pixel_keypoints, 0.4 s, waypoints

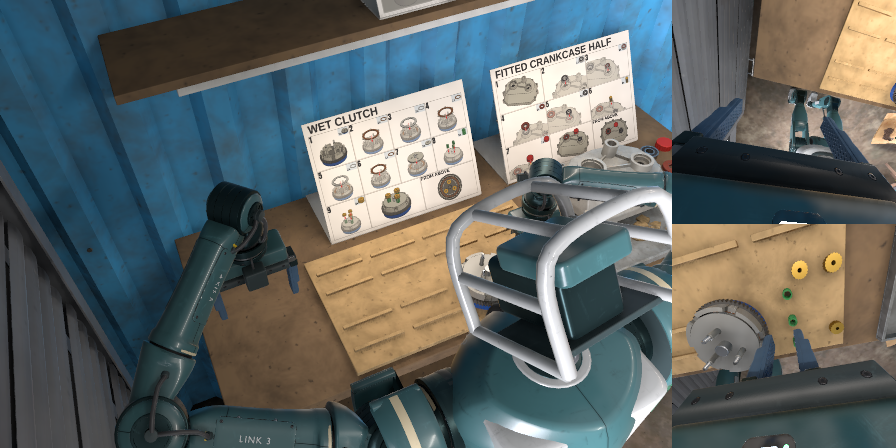R 419 53 1332, 6 69 73, 92 -32 22, 28. L -125 119 982, 6 68 73, 92 -32 22, 110. Base. Camera 1126, -6 -68 -73

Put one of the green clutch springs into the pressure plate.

R701498531682558530700547529 L410536500
